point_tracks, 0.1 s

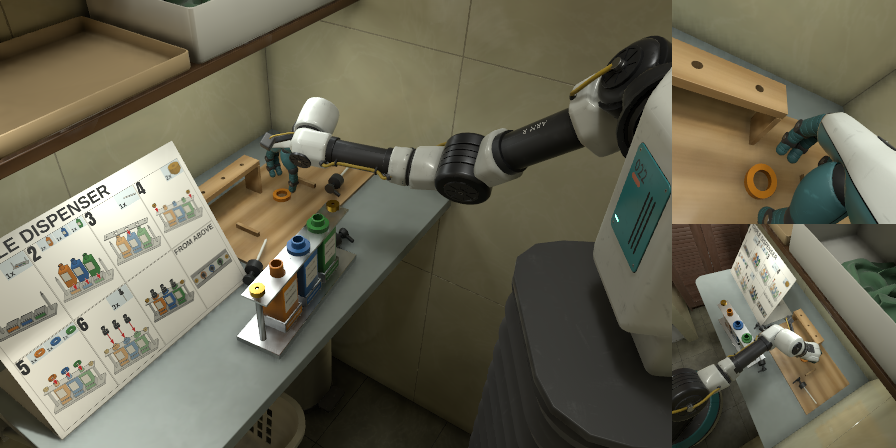R -117 -101 1301, -5 77 64, -57 -55 61, 55, tips 15 12 125, 24 82 125, 6 81 125, -10 40 66, -21 39 59. Base. Camera 808, 0 -77 -63
0: (282.5, 131.1, 1.225)
1: (291.6, 186.2, 1.278)
2: (274.5, 169.6, 1.324)
3: (0.015, 0.012, 0.125)
4: (0.024, 0.082, 0.125)
5: (0.006, 0.081, 0.125)
6: (-0.010, 0.040, 0.066)
7: (-0.021, 0.039, 0.059)
base: (0.000, 0.000, 0.000)

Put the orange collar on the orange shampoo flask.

0: (277.9, 135.0, 1.240)
1: (289.5, 188.8, 1.294)
2: (271.7, 173.3, 1.340)
6: (-0.010, 0.040, 0.065)
